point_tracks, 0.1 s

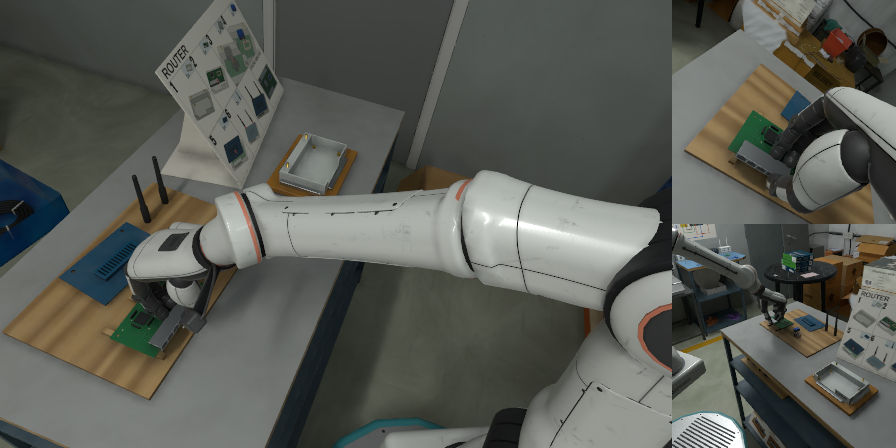R -258 139 721, -11 65 75, -93 -34 15, 17, tips 21 47 176, 33 85 178, 9 85 177, -14 60 80, -31 60 73. Camera 726, 11 -66 -74
0: (161.9, 266.0, 0.631)
1: (185.1, 313.3, 0.718)
2: (165.2, 305.0, 0.724)
3: (0.021, 0.047, 0.176)
4: (0.033, 0.085, 0.178)
5: (0.009, 0.085, 0.177)
6: (-0.014, 0.060, 0.080)
7: (-0.031, 0.060, 0.073)

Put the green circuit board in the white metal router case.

0: (193.9, 244.1, 0.642)
1: (209.3, 291.2, 0.731)
2: (197.3, 286.4, 0.734)
3: (0.023, 0.064, 0.171)
4: (0.032, 0.075, 0.175)
5: (0.008, 0.077, 0.174)
6: (-0.015, 0.060, 0.079)
7: (-0.031, 0.060, 0.072)
